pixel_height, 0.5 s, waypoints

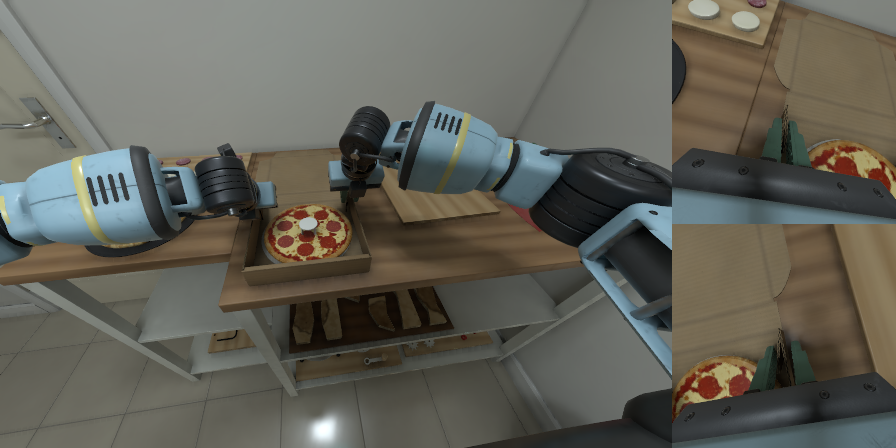R 35 339 461, -7 90 42, 99 1 14, 22. L -188 339 432, -10 71 70, 99 -1 15, 8. Base. Camera 374, 0 68 73, 100 0 0

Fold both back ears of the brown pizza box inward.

R353172086505504522524 L258203036500500500492 B500500500
